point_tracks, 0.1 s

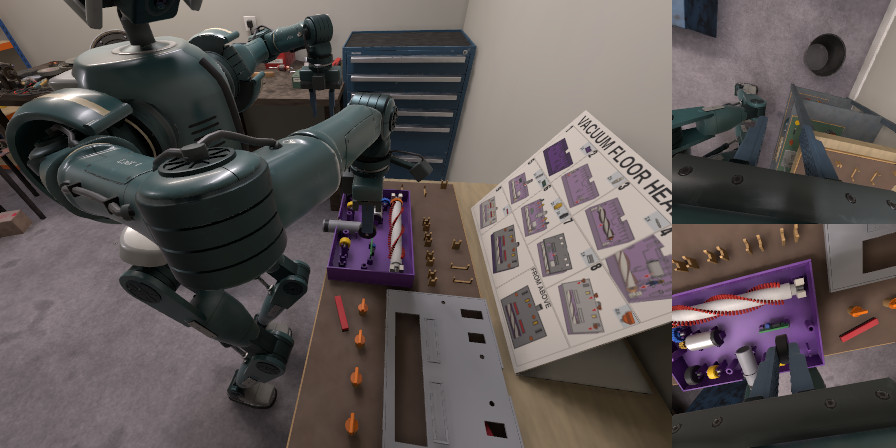R 61 -2 578, 5 75 66, -15 66 -74, 13. L -37 -333 893, 4 74 67, 99 7 -13, 40. Base. Camera 507, -4 -75 -66
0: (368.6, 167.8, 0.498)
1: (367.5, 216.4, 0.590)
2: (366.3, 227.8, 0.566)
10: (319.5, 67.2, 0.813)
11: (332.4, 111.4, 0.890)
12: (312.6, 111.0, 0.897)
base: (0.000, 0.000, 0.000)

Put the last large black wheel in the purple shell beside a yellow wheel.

0: (347.2, 175.5, 0.494)
1: (348.7, 224.2, 0.584)
2: (347.0, 234.5, 0.562)
10: (319.6, 67.2, 0.813)
11: (332.4, 111.3, 0.890)
12: (312.6, 111.0, 0.897)
